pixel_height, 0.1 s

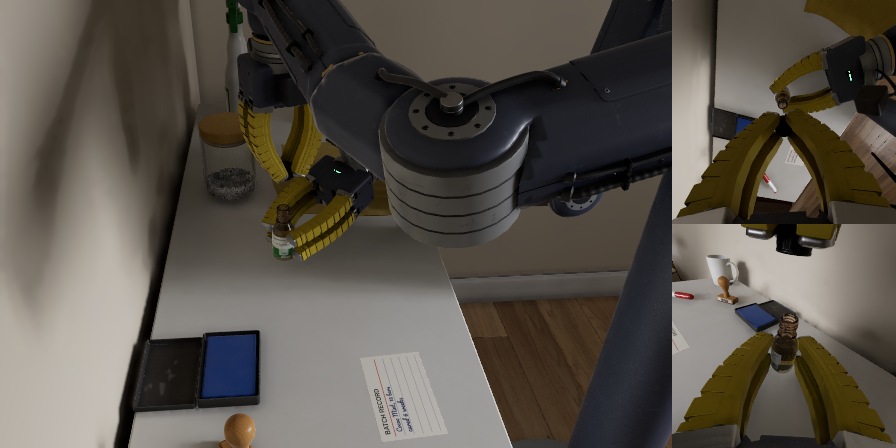R -65 524 724, -63 26 -73, -76 -1 65, 28. L -59 412 723, 1 100 0, 88 0 48, 6. Camera 596, 1 56 83, 100 -2 0

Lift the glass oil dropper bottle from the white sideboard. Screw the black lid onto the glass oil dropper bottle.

R283239072500500500473 L282168184500497501495
